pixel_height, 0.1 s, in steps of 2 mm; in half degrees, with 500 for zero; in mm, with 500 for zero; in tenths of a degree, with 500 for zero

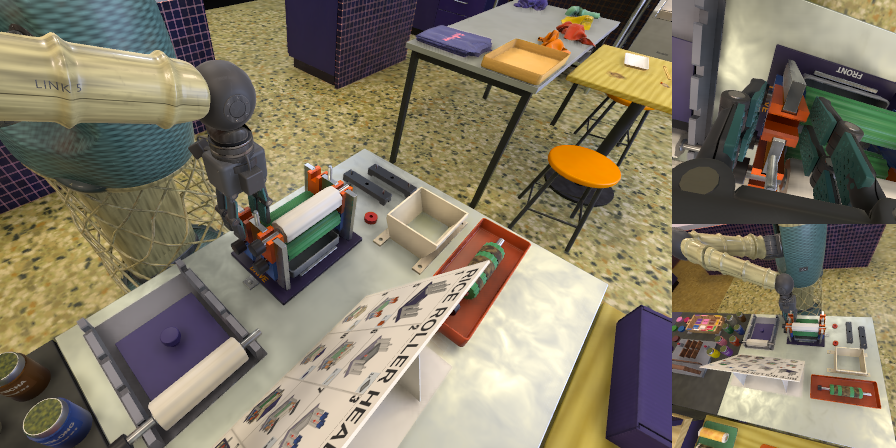R -141 444 422, 0 100 0, 69 0 73, 44. Base. Camera 1432, 4 73 68, 100 -5 0

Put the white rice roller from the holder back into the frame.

R245212501
